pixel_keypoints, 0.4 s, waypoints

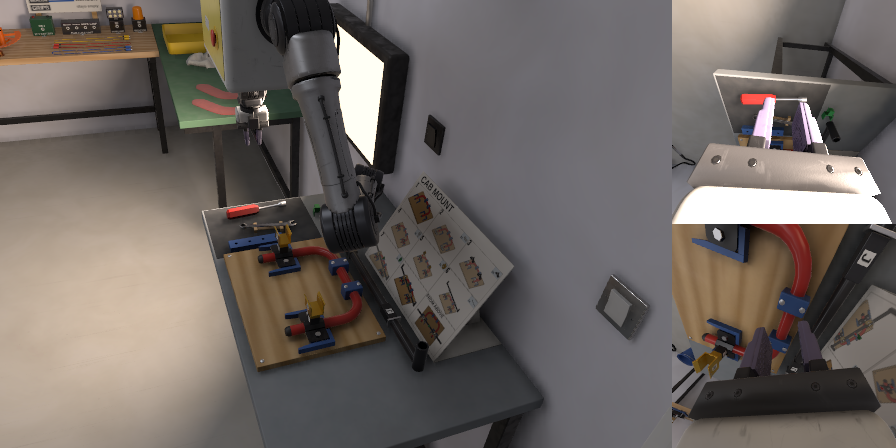R 24 35 1416, -29 82 50, 64 -22 74, 35. L -263 -268 1692, -5 81 59, 97 -11 23, 26. Base. Camera 993, 6 -81 -58

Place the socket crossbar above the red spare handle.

R539479489524538505543532489 L415319500 B500500500
